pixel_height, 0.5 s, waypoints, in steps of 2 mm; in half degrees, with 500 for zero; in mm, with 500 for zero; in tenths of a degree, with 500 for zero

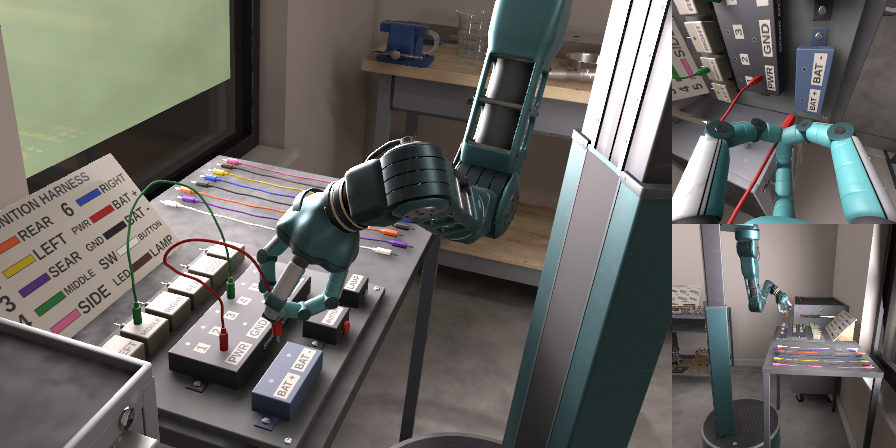R -43 461 654, -41 91 -8, 61 21 -77, 0, tips 0 -10 137, 4 3 136, -9 5 137. Base. Camera 1397, 3 46 89, 100 -6 0

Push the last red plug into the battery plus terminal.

R272347446498501502499t500509493i490494492m512493490 B500500500
